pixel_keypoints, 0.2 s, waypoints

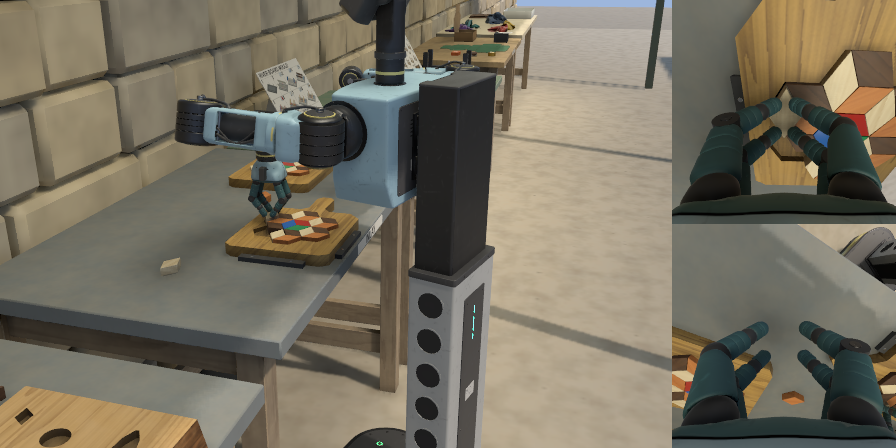R 45 -198 2112, 1 94 35, 15 34 -93, 31, tips 18 -24 131, 19 23 131, -19 24 131, -19 -24 131. L -166 -36 1848, 2 94 35, 96 8 -26, 6, tips 19 12 130, 19 -10 130, -19 -10 130, -19 12 130. Base. Camera 672, -1 -94 -35

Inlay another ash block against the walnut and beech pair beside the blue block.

R514336500513393500516400500i500500500m500500500r500500500 L432412501438480501430479500t500492497i500515493m500515493r500485493 B500500500
